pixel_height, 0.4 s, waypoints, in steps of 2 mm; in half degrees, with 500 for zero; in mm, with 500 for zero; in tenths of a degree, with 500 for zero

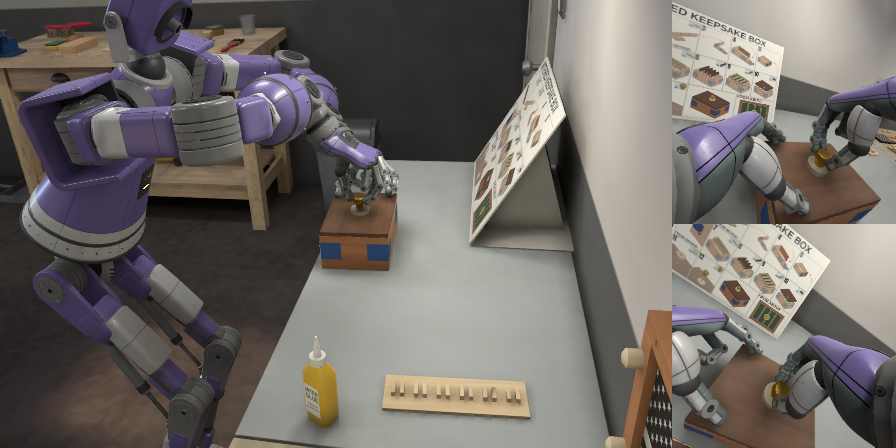R 14 531 1139, -1 100 1, 97 1 -26, 18, tips 14 29 124, 24 62 126, 6 62 125, -10 41 58. L 24 554 1206, -10 61 -79, -98 7 17, 89, tips 19 4 125, 23 -99 126, 9 -99 125, -10 -41 65. Base. Camera 1507, -3 46 89, 100 6 0

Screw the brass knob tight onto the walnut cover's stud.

R359195488499604500485t502516495i498491497m500492497r500501498 L363193474501500501501t496501500i500500500m497501501r500500500
